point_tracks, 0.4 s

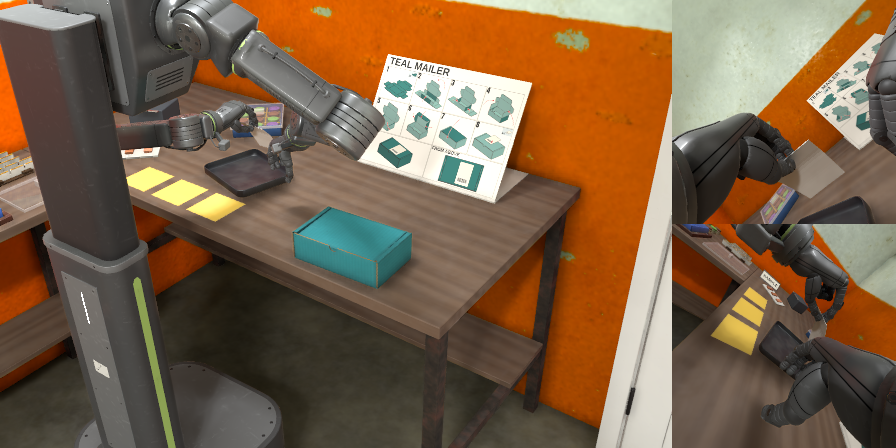R -128 -122 1679, -4 79 61, -56 -52 64, 50, tips 13 8 104, 17 70 105, 4 71 105, -11 72 102, -23 73 92. L -205 -236 1744, 42 30 86, -42 90 -10, 0, tips 13 -35 103, 19 -46 105, 5 -46 105, -8 -35 50, -18 -34 45. Base. Camera 879, -3 -86 -51
0: (280.0, 125.7, 1.606)
1: (288.0, 178.1, 1.657)
2: (272.6, 163.7, 1.702)
3: (0.013, 0.008, 0.104)
4: (0.017, 0.070, 0.105)
5: (0.004, 0.071, 0.105)
6: (-0.011, 0.072, 0.102)
7: (-0.023, 0.073, 0.092)
10: (222.7, 103.7, 1.641)
11: (248.6, 129.1, 1.743)
12: (252.2, 121.7, 1.745)
13: (0.013, -0.035, 0.103)
14: (0.019, -0.046, 0.105)
15: (0.005, -0.046, 0.105)
16: (-0.008, -0.035, 0.050)
17: (-0.018, -0.034, 0.045)
base: (0.000, 0.000, 0.000)

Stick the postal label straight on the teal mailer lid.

0: (279.8, 125.6, 1.607)
1: (287.9, 178.0, 1.657)
2: (272.5, 163.6, 1.702)
4: (0.017, 0.071, 0.105)
10: (224.2, 104.2, 1.637)
11: (250.3, 129.8, 1.738)
12: (253.9, 122.5, 1.740)
13: (0.013, -0.036, 0.103)
14: (0.020, -0.046, 0.105)
15: (0.005, -0.046, 0.104)
